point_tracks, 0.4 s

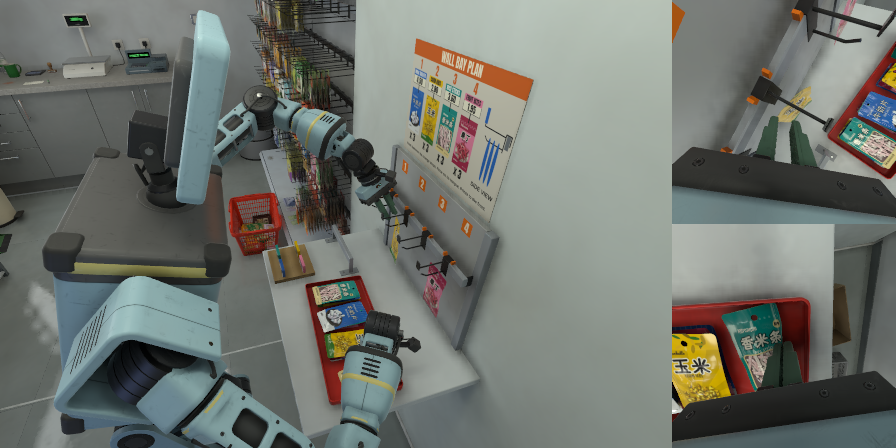R 100 395 903, 0 80 60, 37 55 -74, 2. L 163 -32 1078, 49 77 42, -77 60 -21, 17. Base. Camera 1674, 0 -80 -59
0: (378.0, 351.6, 0.832)
1: (372.6, 375.7, 0.911)
2: (376.5, 383.3, 0.895)
10: (371.3, 179.8, 1.028)
11: (384.5, 216.1, 1.074)
12: (393.6, 208.6, 1.082)
base: (0.000, 0.000, 0.000)

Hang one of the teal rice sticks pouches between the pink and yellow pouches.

0: (378.7, 344.3, 0.815)
1: (373.6, 369.5, 0.895)
2: (377.3, 376.5, 0.880)
10: (371.4, 179.9, 1.028)
11: (384.5, 216.1, 1.075)
12: (393.7, 208.7, 1.082)
